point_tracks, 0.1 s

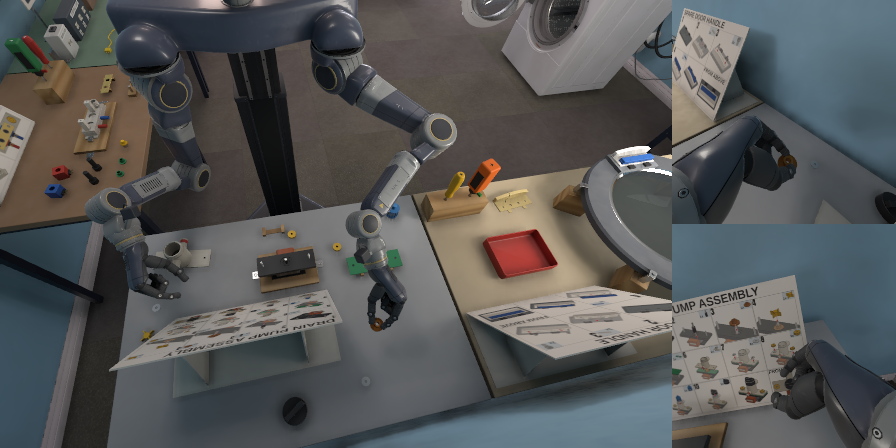R -377 149 724, 70 47 54, -18 85 -50, 14, tips 15 26 124, 15 67 125, 6 43 74, -10 40 66, -22 39 59. L 102 233 721, -30 92 26, -92 -35 17, 5, tips 15 -32 125, 15 -60 126, 7 -45 63, -10 -42 56, -22 -42 51. Base. Camera 863, 3 -50 -86
0: (123.9, 265.7, 0.659)
1: (180.9, 278.6, 0.733)
2: (174.7, 292.0, 0.716)
3: (0.015, 0.026, 0.124)
4: (0.015, 0.067, 0.125)
5: (0.006, 0.043, 0.074)
6: (-0.010, 0.040, 0.066)
7: (-0.022, 0.039, 0.059)
10: (395.6, 276.7, 0.690)
11: (372.9, 318.5, 0.723)
12: (383.0, 322.8, 0.718)
13: (0.015, -0.032, 0.125)
14: (0.015, -0.060, 0.126)
15: (0.007, -0.045, 0.063)
16: (-0.010, -0.042, 0.056)
17: (-0.022, -0.042, 0.051)
base: (0.000, 0.000, 0.000)

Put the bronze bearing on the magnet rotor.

0: (124.0, 265.8, 0.659)
1: (181.0, 278.7, 0.733)
2: (174.8, 292.1, 0.716)
6: (-0.010, 0.040, 0.065)
7: (-0.021, 0.040, 0.059)
10: (382.5, 260.6, 0.675)
11: (359.5, 303.6, 0.709)
12: (367.4, 307.3, 0.705)
13: (0.016, -0.044, 0.121)
14: (0.018, -0.047, 0.121)
17: (-0.021, -0.042, 0.051)
